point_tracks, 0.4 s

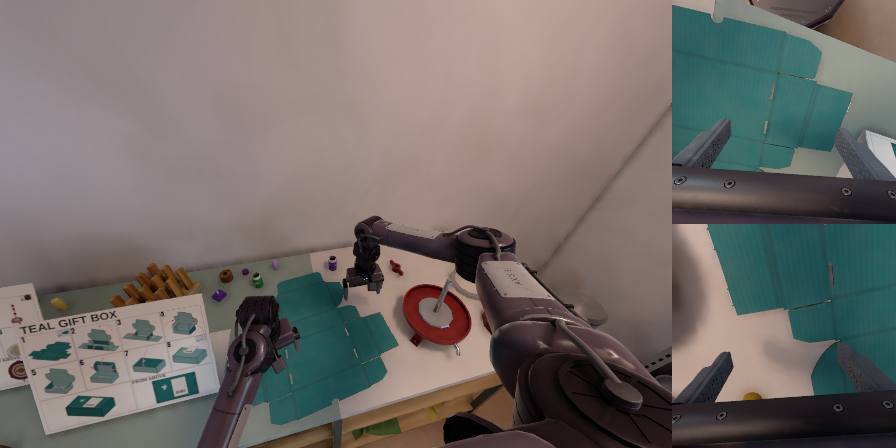R 94 249 808, 0 81 59, -97 13 -18, 110. L -160 352 590, 0 81 59, -89 27 -37, 110. Base. Head -27 36. Camera 782, 0 -80 -59
0: (363.5, 269.4, 0.737)
1: (377.9, 288.8, 0.819)
2: (343.5, 295.6, 0.796)
10: (266.0, 333.3, 0.519)
11: (248.8, 369.3, 0.566)
12: (297.7, 345.1, 0.614)
base: (0.000, 0.000, 0.000)
head: (-0.474, 0.632)

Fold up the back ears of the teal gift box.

0: (363.7, 269.4, 0.736)
1: (378.1, 288.8, 0.819)
2: (343.7, 295.6, 0.796)
10: (266.2, 333.4, 0.519)
11: (249.1, 369.3, 0.566)
12: (298.0, 345.1, 0.614)
base: (0.006, -0.018, 0.013)
